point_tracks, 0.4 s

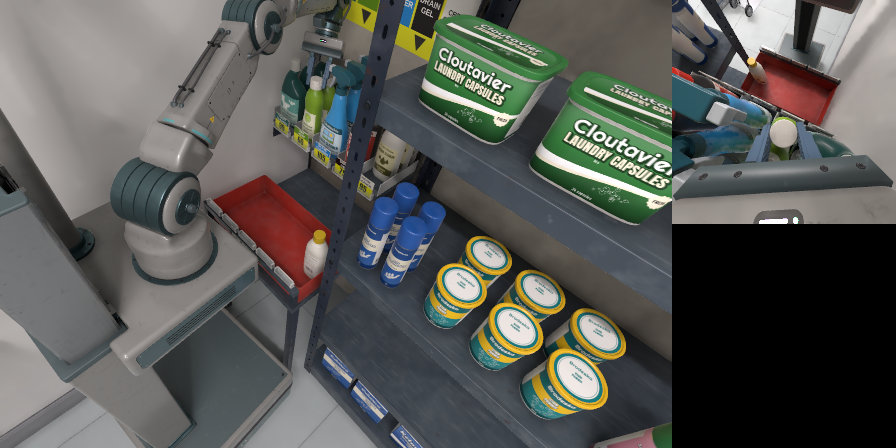R -56 -405 1015, -24 90 38, -96 -28 6, 34. Base. Camera 1000, 14 -65 -75
0: (325.1, 35.6, 0.970)
1: (324.7, 83.9, 1.013)
2: (306.5, 79.1, 1.016)
base: (0.000, 0.000, 0.000)

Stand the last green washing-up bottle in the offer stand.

0: (324.9, 37.2, 0.973)
1: (326.2, 85.8, 1.016)
2: (304.7, 80.0, 1.020)
